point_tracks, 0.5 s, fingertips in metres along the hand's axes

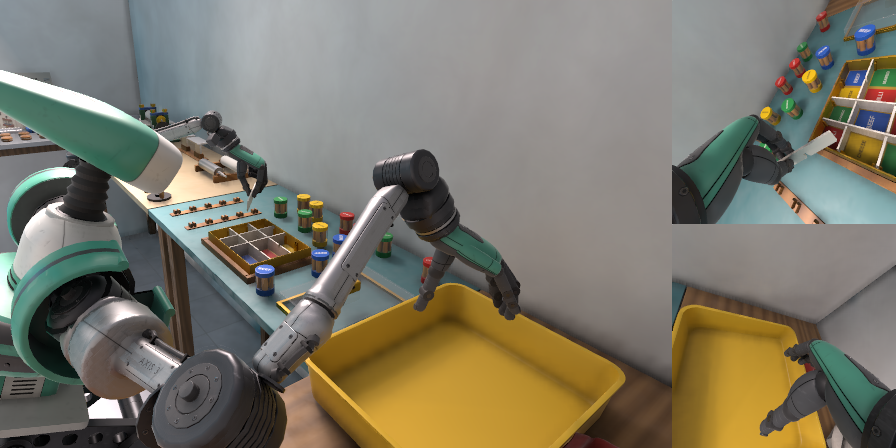R 179 113 648, -4 92 39, 100 1 9, 96, tips 15 -12 123, 21 106 124, 4 106 125, -13 107 122, -28 104 102. L -238 -92 1297, -5 91 41, -100 -1 -8, 0, tips 15 -38 124, 24 -51 125, 6 -52 125, -10 -42 56, -22 -41 51. Base. Camera 541, 4 -92 -39
0: (473.7, 225.2, 0.601)
1: (420.5, 302.5, 0.643)
2: (499.5, 301.8, 0.653)
3 thumb: (0.015, -0.012, 0.123)
4 index: (0.021, 0.106, 0.124)
5 middle: (0.004, 0.106, 0.125)
6 ring: (-0.013, 0.107, 0.122)
7 little: (-0.028, 0.104, 0.102)
10: (250.3, 149.8, 1.248)
11: (248.1, 190.8, 1.297)
12: (255.2, 190.9, 1.298)
13 thumb: (0.015, -0.038, 0.124)
14 index: (0.024, -0.051, 0.125)
15 middle: (0.006, -0.052, 0.125)
16 ring: (-0.010, -0.042, 0.056)
17 little: (-0.022, -0.041, 0.051)
base: (0.000, 0.000, 0.000)

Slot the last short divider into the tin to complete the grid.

0: (473.8, 225.3, 0.601)
1: (420.6, 302.6, 0.643)
2: (499.6, 301.9, 0.653)
10: (255.9, 157.8, 1.178)
11: (253.8, 200.3, 1.229)
12: (260.5, 201.4, 1.224)
13 thumb: (0.016, -0.050, 0.120)
14 index: (0.022, -0.045, 0.123)
15 middle: (0.006, -0.048, 0.123)
17 little: (-0.021, -0.041, 0.052)
